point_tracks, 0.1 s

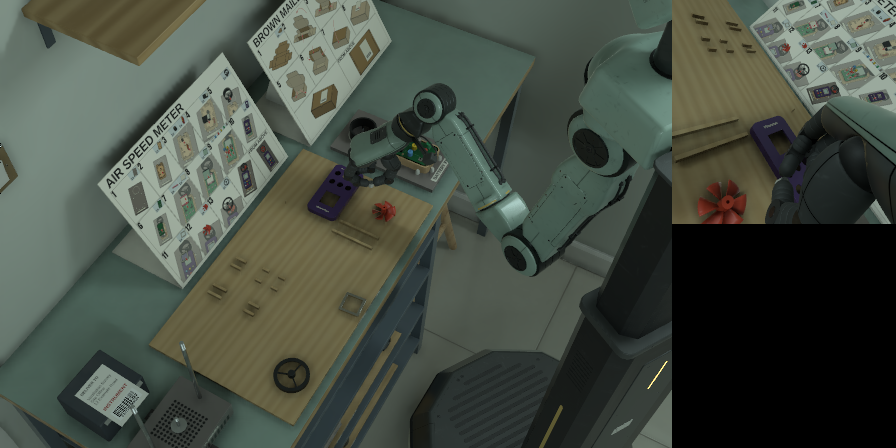R 75 -88 1840, 0 59 81, -100 1 0, 0, tips 22 42 129, 25 67 131, 8 53 80, -13 50 71. Base. Camera 2288, -1 -59 -81
0: (370.7, 146.8, 1.744)
1: (373.6, 183.0, 1.840)
2: (364.6, 183.0, 1.840)
3: (0.022, 0.042, 0.129)
4: (0.025, 0.067, 0.131)
5: (0.008, 0.053, 0.080)
6: (-0.013, 0.050, 0.071)
base: (0.000, 0.000, 0.000)

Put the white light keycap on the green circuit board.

0: (381.5, 139.6, 1.755)
1: (384.3, 175.9, 1.852)
2: (375.2, 175.8, 1.852)
3: (0.023, 0.045, 0.128)
4: (0.025, 0.063, 0.129)
6: (-0.013, 0.049, 0.072)
